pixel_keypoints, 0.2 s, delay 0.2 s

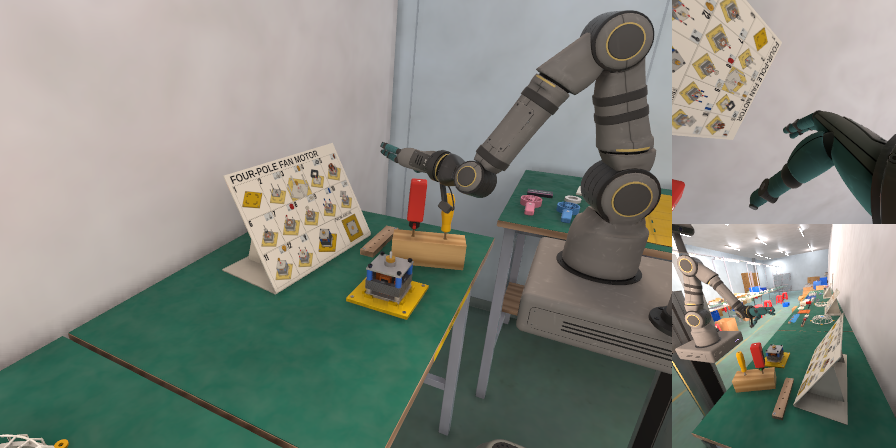R 156 -154 1029, -5 -24 97, -94 -33 -13, 81, tips 12 -11 103, 18 87 105, 3 89 105. Base. Camera 577, 1 -92 -40

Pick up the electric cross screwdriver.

R580414533602397510559391536i500502499m500500500 B500500500
